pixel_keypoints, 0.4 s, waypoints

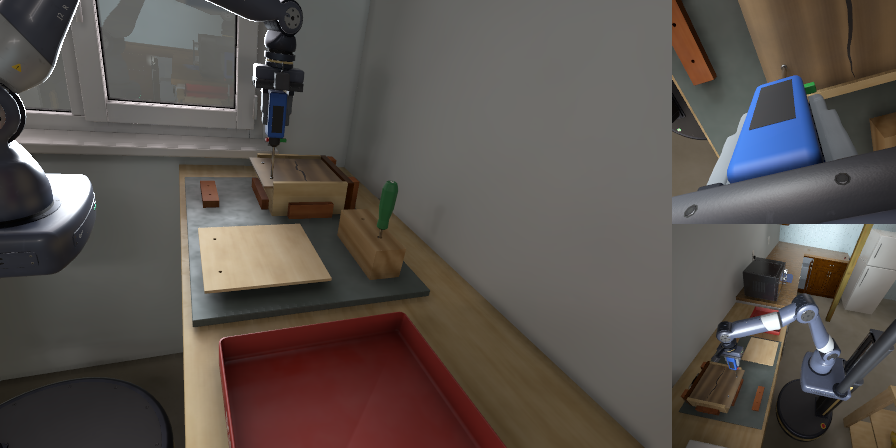R -148 -255 921, -14 88 45, 93 -4 37, 42. Base. Camera 454, 14 -88 -44

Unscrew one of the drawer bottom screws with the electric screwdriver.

R442270503429347505448348501 B500500500
